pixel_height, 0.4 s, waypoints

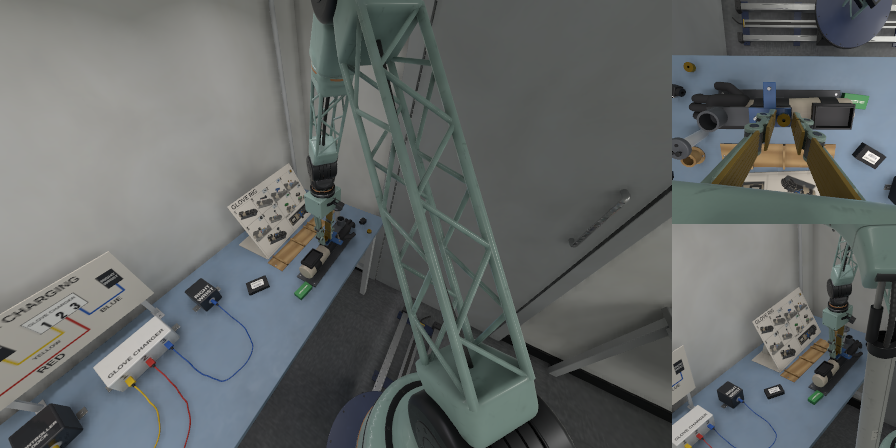R -48 713 666, 0 100 0, -63 0 -78, 33. Base. Head -14 44. Camera 857, 0 69 72, 100 0 0

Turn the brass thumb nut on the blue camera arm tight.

R324236144500426500500 B500500500
